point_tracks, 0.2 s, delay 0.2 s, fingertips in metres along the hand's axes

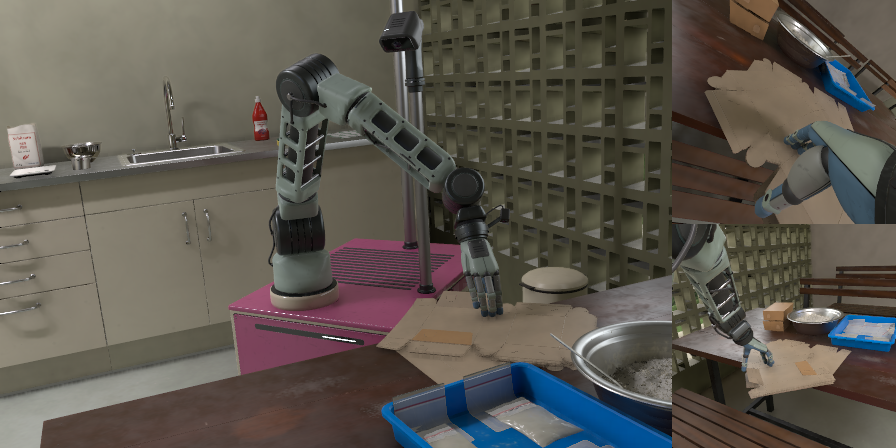R 299 144 1291, 15 92 35, 5 35 -93, 76, tips 13 2 106, 18 89 104, 3 91 104, -11 90 102, -24 88 86. Camera 478, -8 -97 -22
0: (484.2, 240.7, 1.248)
1: (482.6, 286.2, 1.335)
2: (495.5, 308.7, 1.246)
3 thumb: (0.013, 0.002, 0.106)
4 index: (0.018, 0.089, 0.104)
5 middle: (0.003, 0.091, 0.104)
6 ring: (-0.011, 0.090, 0.102)
7 little: (-0.024, 0.088, 0.086)

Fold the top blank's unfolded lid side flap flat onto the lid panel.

0: (485.1, 242.7, 1.240)
1: (482.6, 285.5, 1.331)
2: (494.8, 309.6, 1.249)
3 thumb: (0.014, 0.008, 0.107)
